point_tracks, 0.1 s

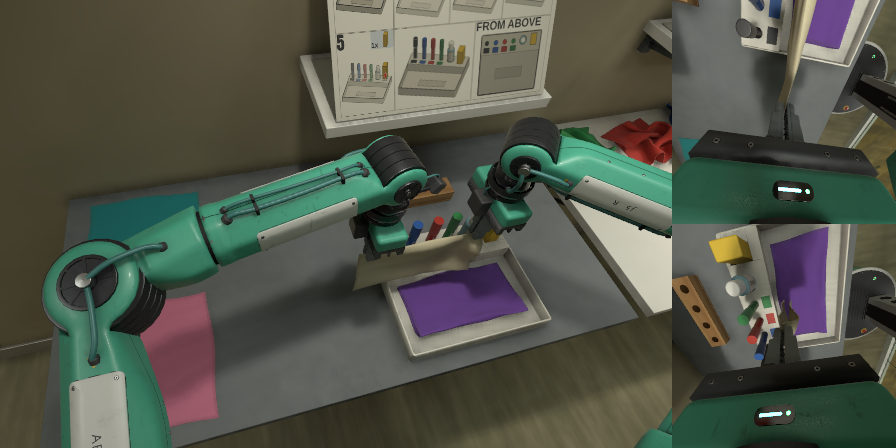R 263 12 743, -7 57 82, 26 80 -54, 3. L 61 49 703, -7 58 81, 26 80 -54, 3. Base. Camera 1601, 6 -57 -82
0: (503.3, 188.1, 0.645)
1: (473.8, 224.5, 0.749)
2: (479.4, 234.7, 0.737)
10: (381.2, 209.5, 0.605)
11: (372.0, 256.5, 0.697)
12: (367.9, 245.3, 0.709)
base: (0.000, 0.000, 0.000)

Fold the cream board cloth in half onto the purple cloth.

0: (526.5, 184.4, 0.652)
1: (494.1, 220.6, 0.757)
2: (500.4, 231.3, 0.743)
10: (407.8, 206.0, 0.612)
11: (395.2, 252.9, 0.704)
12: (390.4, 241.2, 0.717)
